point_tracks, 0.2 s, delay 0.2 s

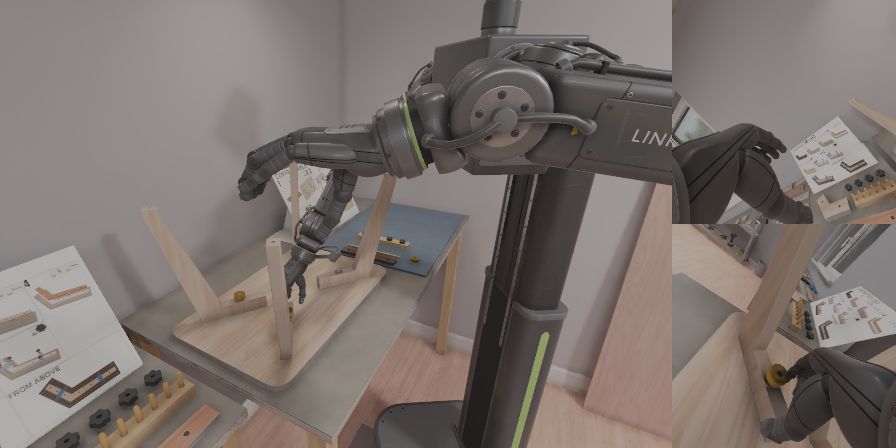R -111 201 891, 1 92 40, -75 27 -60, 33, tips 12 9 105, 12 73 106, 5 37 62, -8 33 55, -18 33 50. L -46 -16 363, -50 74 45, 83 55 1, 67, tips 12 1 105, 17 -79 106, 3 -79 105, -11 -79 102, -23 -80 90. Base. Camera 605, -1 -92 -39
0: (287.0, 261.5, 0.843)
1: (298.7, 299.6, 0.907)
2: (281.1, 308.2, 0.875)
3: (0.012, 0.009, 0.105)
4: (0.012, 0.073, 0.106)
5: (0.005, 0.037, 0.062)
6: (-0.008, 0.033, 0.055)
7: (-0.018, 0.033, 0.050)
10: (351.2, 100.3, 0.309)
11: (325.5, 230.4, 0.363)
12: (253.7, 183.0, 0.362)
13: (0.012, 0.001, 0.105)
14: (0.017, -0.079, 0.106)
15: (0.003, -0.079, 0.105)
16: (-0.011, -0.079, 0.102)
17: (-0.023, -0.080, 0.090)
base: (0.000, 0.000, 0.000)

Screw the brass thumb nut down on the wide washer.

0: (291.2, 260.1, 0.850)
1: (301.9, 298.4, 0.913)
2: (286.0, 306.2, 0.883)
3: (0.012, 0.010, 0.105)
4: (0.013, 0.064, 0.105)
6: (-0.008, 0.033, 0.056)
10: (351.4, 100.3, 0.309)
11: (325.7, 230.5, 0.363)
12: (253.8, 183.0, 0.362)
